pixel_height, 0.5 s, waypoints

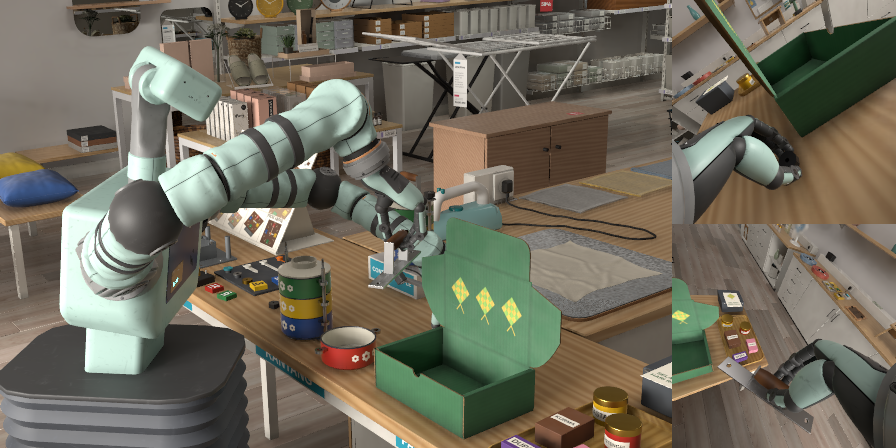R 74 402 1250, -9 95 30, 90 21 -38, 13, tips 13 25 104, 17 50 106, 4 51 105. L 189 798 1740, -20 97 -16, -62 0 78, 18, tips 12 -24 104, 18 -54 105, 4 -55 105. Base. Camera 812, -1 29 96, 100 4 0

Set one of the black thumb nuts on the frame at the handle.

R398236411500500500487t502514496i499490496m500497498 L443323061500500500485t502486496i500509497m500504499 B500500500
